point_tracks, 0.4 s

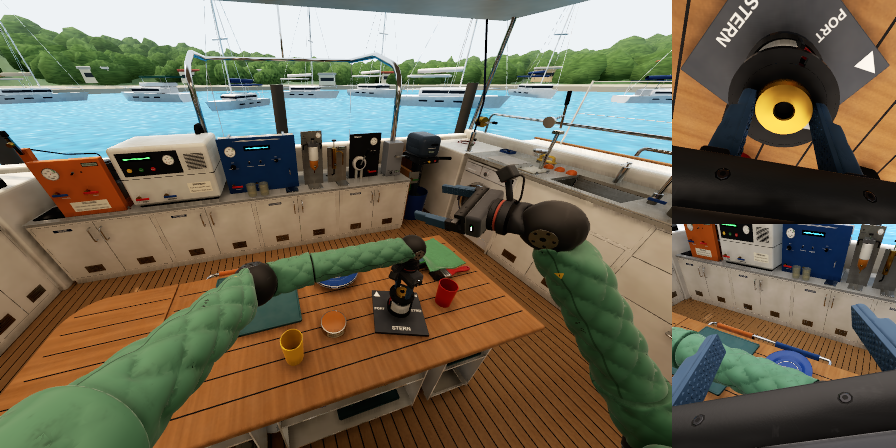R 234 -53 532, -63 -27 73, 72 -57 41, 110. L 255 255 857, 0 85 53, -45 -48 76, 47. Camera 811, 0 -84 -54
0: (491.0, 213.0, 0.445)
1: (418.1, 216.0, 0.506)
2: (447.7, 187.1, 0.558)
10: (406.8, 266.4, 0.793)
11: (395.8, 283.8, 0.883)
12: (407.6, 296.1, 0.832)

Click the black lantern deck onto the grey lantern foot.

0: (491.3, 213.2, 0.444)
1: (418.4, 216.1, 0.505)
2: (447.9, 187.2, 0.558)
10: (407.0, 267.6, 0.794)
11: (396.7, 285.4, 0.880)
12: (406.7, 296.0, 0.837)
